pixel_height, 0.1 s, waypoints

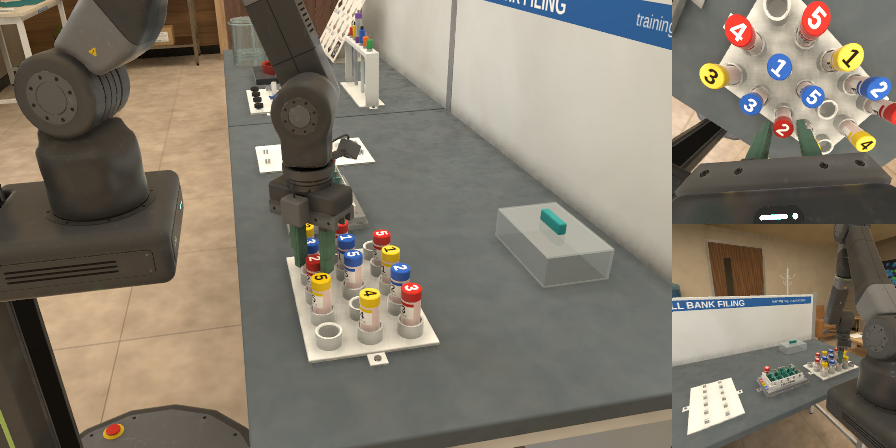R -44 428 722, 0 100 0, 82 0 -57, 35. Base. Camera 502, -1 46 89, 100 3 0

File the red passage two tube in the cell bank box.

R313260073500500500501 B500499500
